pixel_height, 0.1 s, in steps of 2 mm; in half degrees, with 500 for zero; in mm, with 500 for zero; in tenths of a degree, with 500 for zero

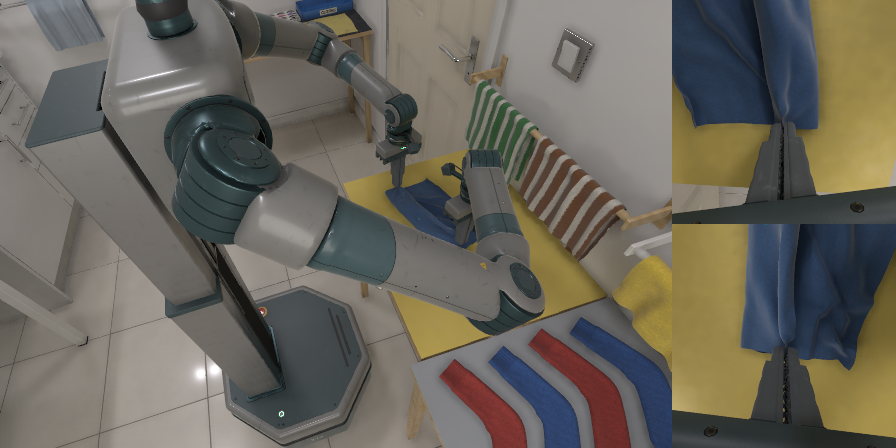R 263 831 607, 0 100 0, 88 1 48, 3. L 114 838 847, 0 100 0, -87 0 -48, 2. Base. Camera 1641, -7 77 63, 100 9 0

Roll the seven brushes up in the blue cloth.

R462239397500498500502 L398182397500497499498 B500500500
